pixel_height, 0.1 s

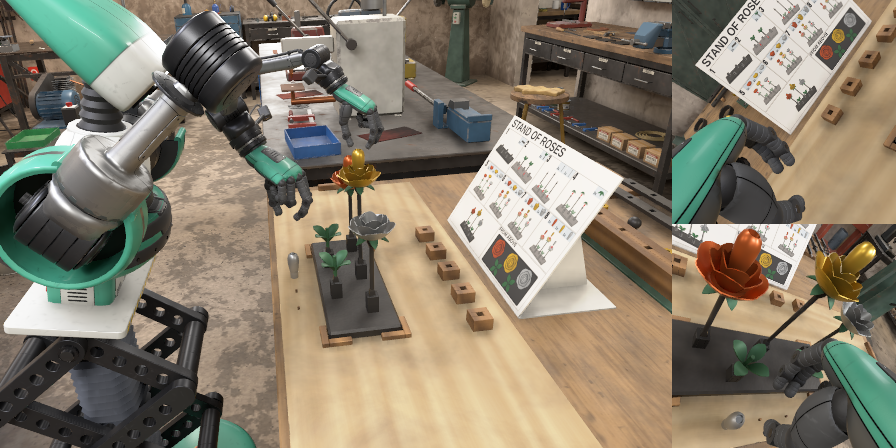R -111 430 949, 0 100 -1, 91 -1 -41, 30, tips 15 24 124, 24 69 125, 6 69 125, -10 41 66, -21 39 59. L 42 382 1228, 0 100 0, -96 0 29, 30, tips 15 -24 124, 23 -69 125, 6 -69 125, -10 -40 66, -21 -39 60. Base. Camera 598, -2 44 90, 100 4 0

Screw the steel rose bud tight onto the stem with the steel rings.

R289227126501497500499t500500500i500500500m499500500r500500500l500500500 L359141215500500500501t500500500i500501499m500500500r500500500l500500500 B500500500
